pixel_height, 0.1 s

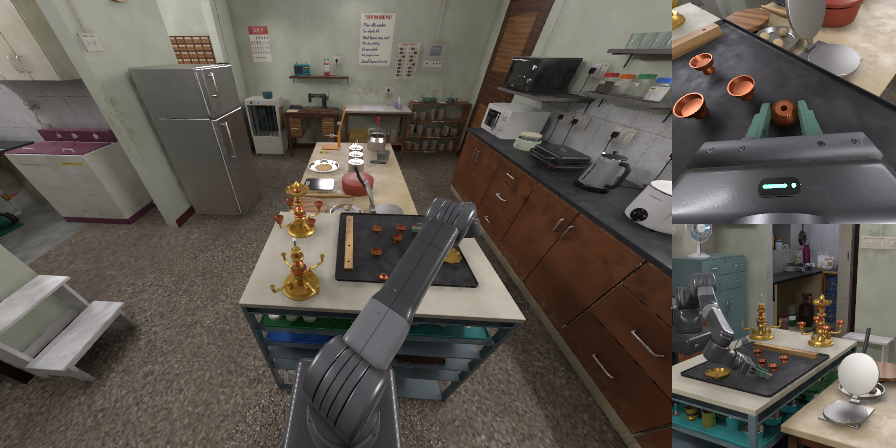R 381 659 818, -60 50 63, 73 0 69, 39. Base. Camera 679, 0 61 79, 100 0 0

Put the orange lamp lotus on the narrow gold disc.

R418221051499500499490 B500500500
